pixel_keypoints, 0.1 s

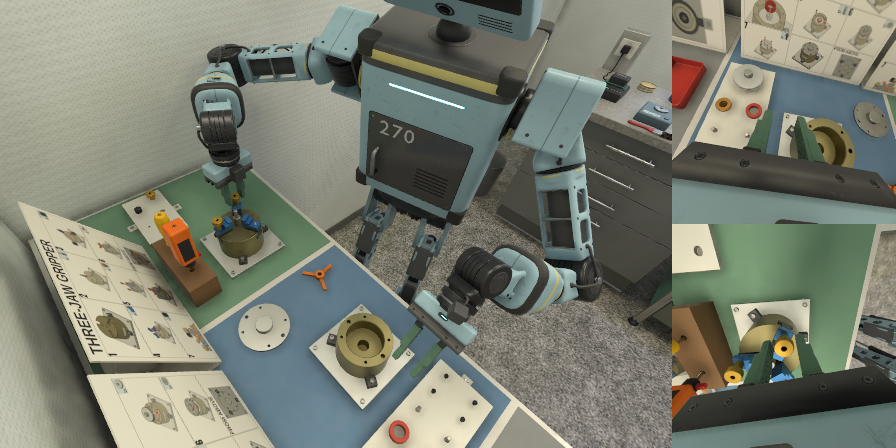R -266 -72 913, -5 68 73, 62 -56 56, 32. L 130 248 626, -60 79 10, -67 -57 48, 32. Base. Camera 771, 5 -68 -73

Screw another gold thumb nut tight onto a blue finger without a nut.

R390402500395467497402448503 L612628499 B500500500
